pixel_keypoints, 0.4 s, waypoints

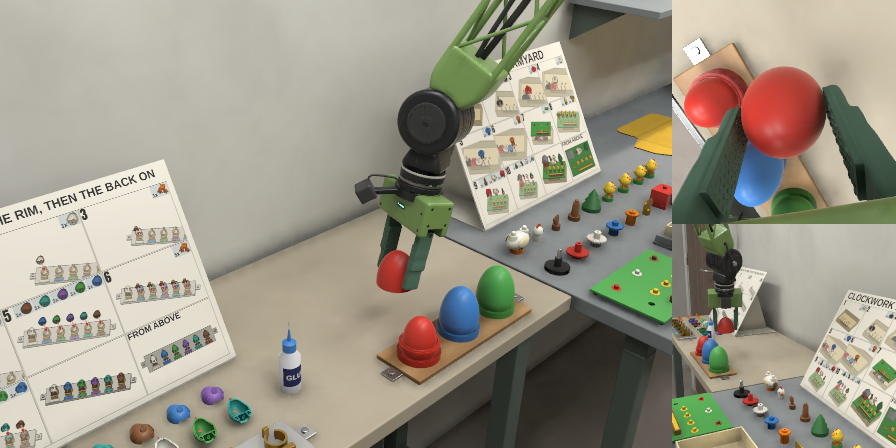R 90 76 1147, -19 91 36, -49 -41 77, 56. Base. Camera 699, 1 -88 -47

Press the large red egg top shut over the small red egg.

R602494446603628450568599439 B500500500
